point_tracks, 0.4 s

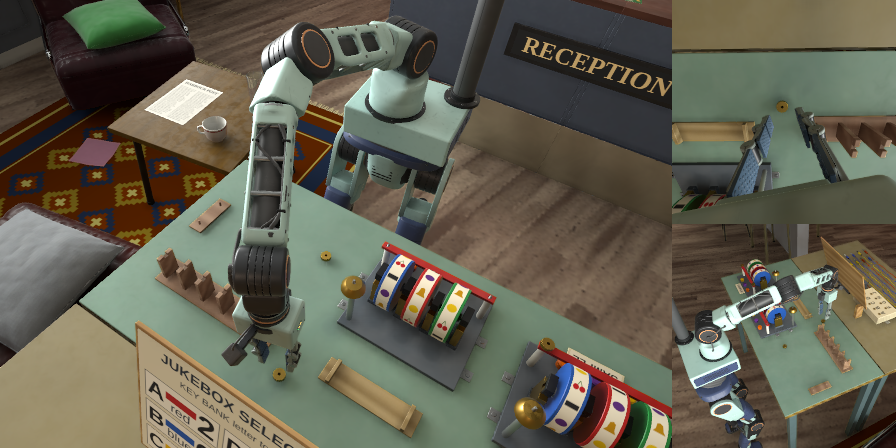R -106 239 811, -3 63 77, -95 -25 17, 42. Base. Camera 855, 5 -65 -76
0: (270.9, 325.2, 0.718)
1: (292.2, 361.0, 0.806)
2: (260.2, 350.6, 0.816)
base: (0.000, 0.000, 0.000)

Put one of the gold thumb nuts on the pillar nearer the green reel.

0: (271.8, 333.6, 0.737)
1: (291.5, 368.4, 0.824)
2: (260.1, 358.2, 0.834)
